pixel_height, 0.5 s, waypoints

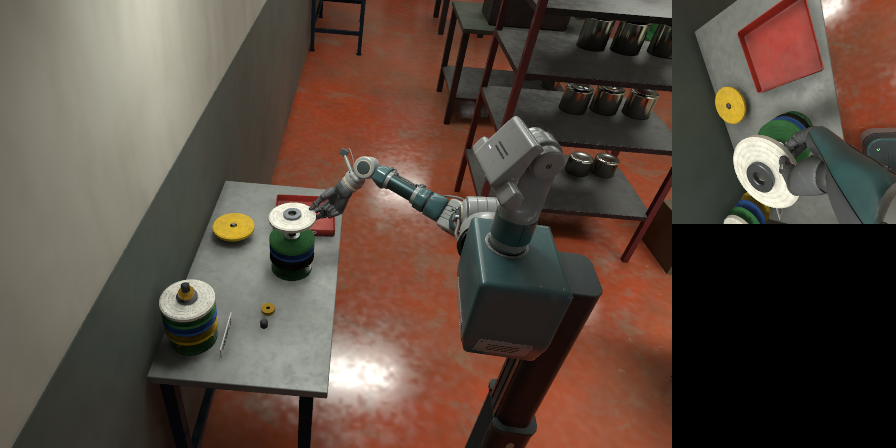R -16 1002 1312, -86 24 -44, 8 93 36, 7, tips 21 61 113, 21 86 126, 3 80 126, -10 40 66, -21 39 60. Base. Camera 1246, 4 63 78, 100 -6 0

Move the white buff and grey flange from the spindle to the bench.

R321223255500500499493t502519483i501487500m500490499l500500500
